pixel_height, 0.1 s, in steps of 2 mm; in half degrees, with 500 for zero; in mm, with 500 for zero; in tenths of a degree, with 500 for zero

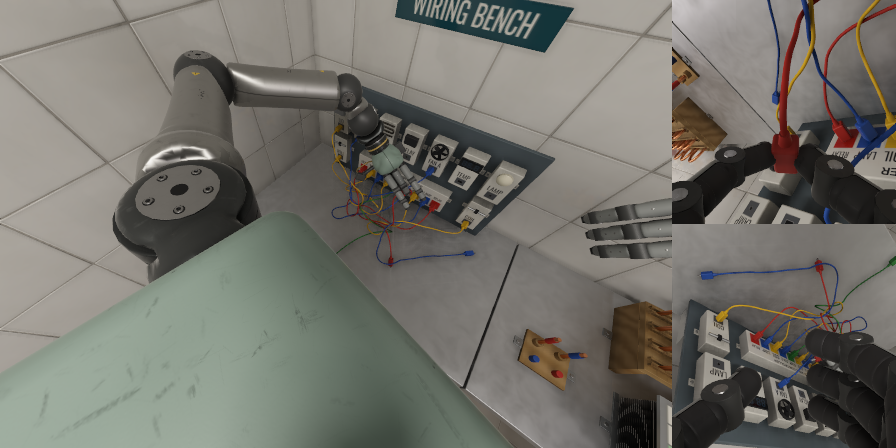R 392 274 161, -25 90 37, -96 -18 -20, 27, tips 0 -23 145, 23 21 146, 0 21 146, -23 21 146. L 202 502 441, 58 74 -34, -6 46 89, 9, tips 0 15 144, 23 -78 145, 0 -12 146, -23 -78 145. Base. Camera 1573, 0 84 54, 100 0 0

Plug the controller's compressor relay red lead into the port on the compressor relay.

R612232649500500500499t500500500i500500500m500500500r500500500 L404189535500500500491t500468480i500499500m500545465r500500500 B500500500
